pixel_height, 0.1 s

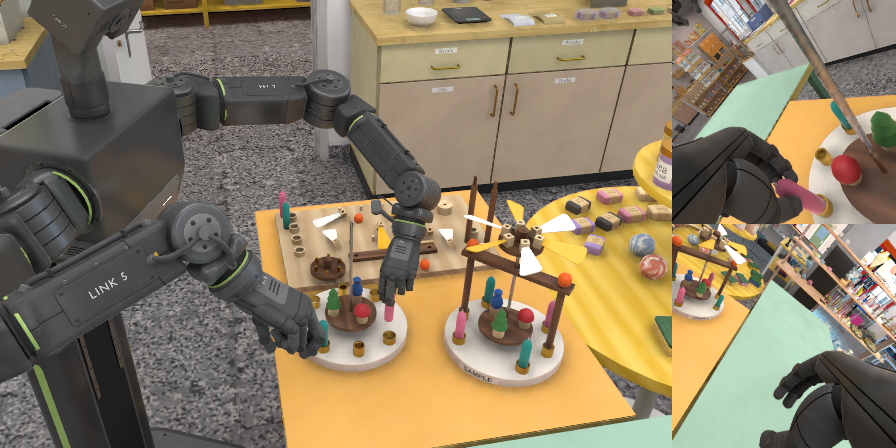R -64 575 587, 0 100 0, 100 0 -9, 30, tips 12 18 104, 20 61 105, 6 60 105, -8 34 55, -18 33 50. L 97 785 931, -2 100 -1, 36 2 93, 10, tips 12 -28 104, 19 -50 105, 5 -51 105, -9 -36 47, -18 -35 43. Base. Camera 909, 0 56 83, 100 1 0

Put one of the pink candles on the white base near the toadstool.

R287344334500500500501t500500500i500499500m500500500r500500499l501500499 L390307107499499499490t502484494i499508497m500508497r500501500l500500500 B500500500
